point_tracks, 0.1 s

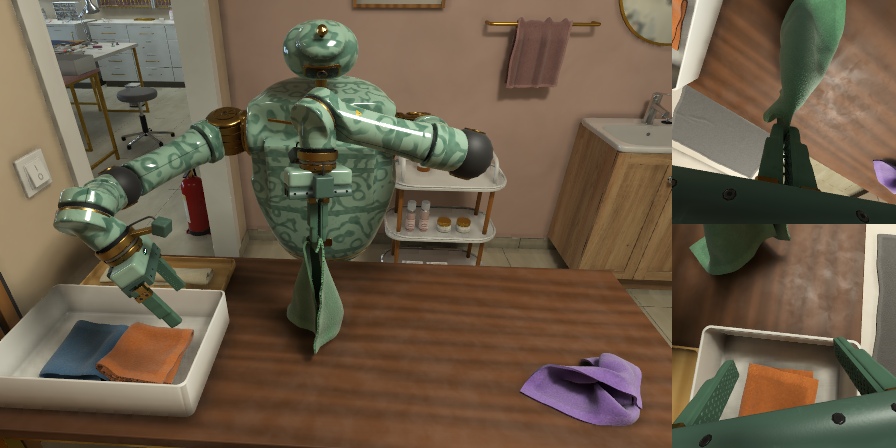R -286 136 776, 48 73 49, 25 43 -87, 100. L -33 19 789, -2 96 29, 95 -7 29, 4. Base. Camera 686, 0 -86 -51
0: (126.0, 252.5, 0.717)
1: (176.4, 281.1, 0.828)
2: (171.5, 320.3, 0.724)
10: (316.8, 167.6, 0.754)
11: (323.0, 233.0, 0.793)
12: (310.2, 234.1, 0.786)
base: (0.000, 0.000, 0.000)

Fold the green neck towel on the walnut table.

0: (126.0, 252.4, 0.717)
1: (176.5, 281.1, 0.828)
2: (171.6, 320.2, 0.724)
10: (316.9, 167.5, 0.754)
11: (322.3, 233.1, 0.792)
12: (310.9, 234.0, 0.786)
